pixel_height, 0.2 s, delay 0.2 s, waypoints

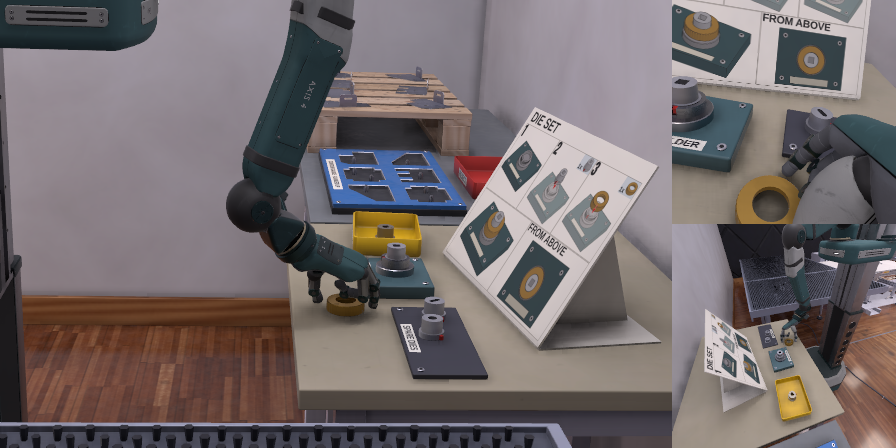R 37 580 1510, 10 86 51, 98 0 -19, 47, tips 15 5 124, 15 89 125, 6 44 74. Camera 600, 1 29 96, 100 -4 0

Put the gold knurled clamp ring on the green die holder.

R344300015500500500484t500511500i500488500m499500500
